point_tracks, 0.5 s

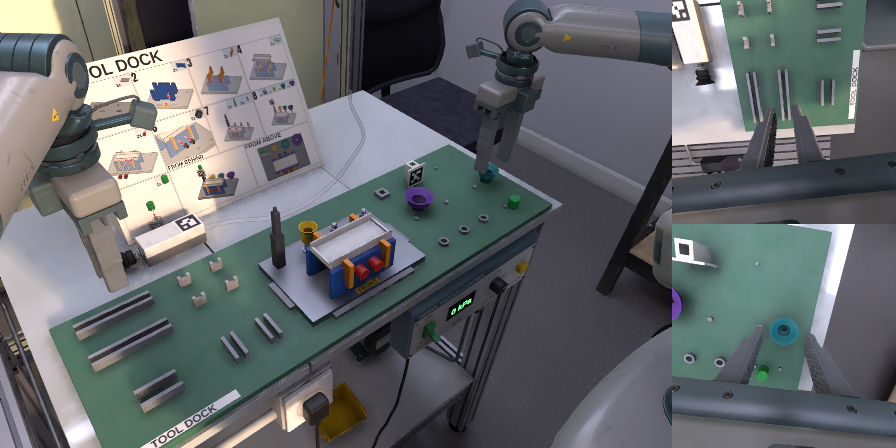R 303 -124 1017, -2 76 65, 79 -39 48, 58. L -277 60 647, -2 76 65, 66 50 -56, 22. Base. Camera 1485, 2 -76 -65
0: (506.1, 102.3, 0.939)
1: (478.5, 165.5, 0.999)
2: (504.5, 152.2, 1.036)
10: (80.6, 194.4, 0.569)
11: (117.0, 281.5, 0.635)
12: (102.6, 262.9, 0.658)
base: (0.000, 0.000, 0.000)

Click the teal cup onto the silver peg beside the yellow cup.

0: (502.7, 108.9, 0.949)
1: (475.6, 171.1, 1.009)
2: (501.4, 157.8, 1.046)
